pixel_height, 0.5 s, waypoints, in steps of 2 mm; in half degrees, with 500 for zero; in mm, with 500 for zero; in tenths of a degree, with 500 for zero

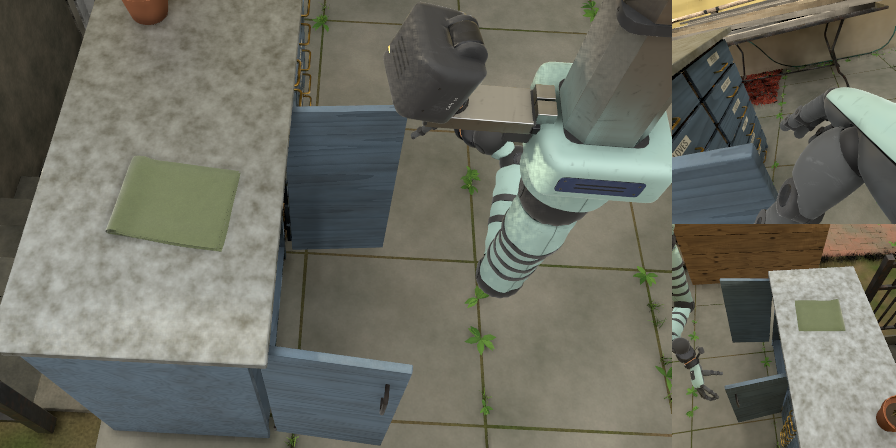R 240 1282 1013, -71 67 21, 28 0 96, 96, tips 15 -11 123, 26 102 126, 5 104 125, -16 104 122, -39 99 105. Base. Camera 2102, 2 87 48, 100 -3 0

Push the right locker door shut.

R395117404500492502500t500500500i500502500r500500500l499502499
